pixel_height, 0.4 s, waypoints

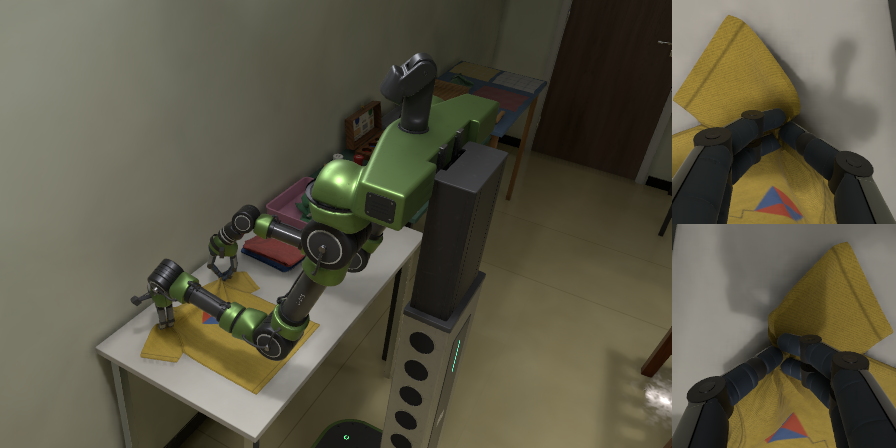R -269 1274 1579, -2 100 1, 100 2 3, 0, tips 0 -9 145, 12 4 146, -12 4 147. L -407 1273 1343, -2 100 1, -50 -2 87, 0, tips 0 5 145, 12 -7 147, -12 -8 146. Base. Camera 1328, 4 55 83, 100 -8 0

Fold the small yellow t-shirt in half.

R221257114503500504501t500524487i500483491m500481490 L160303116502500505500t500477486i500520490m500518491 B500500500
